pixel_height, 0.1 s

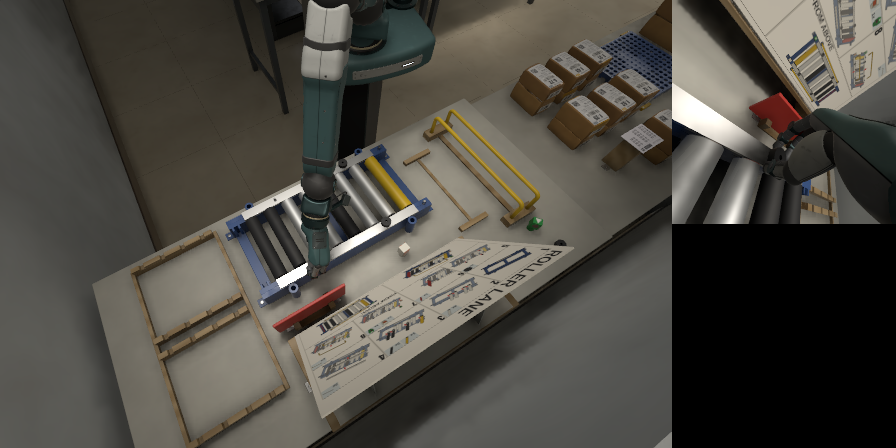R -86 818 289, -33 94 -3, 20 4 -98, 16, tips 22 29 125, 26 63 125, 5 58 122. Base. Camera 902, -3 90 44, 100 3 0

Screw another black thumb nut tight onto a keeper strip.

R312262084500500500484t502541480i495478490m500480487 B500500500
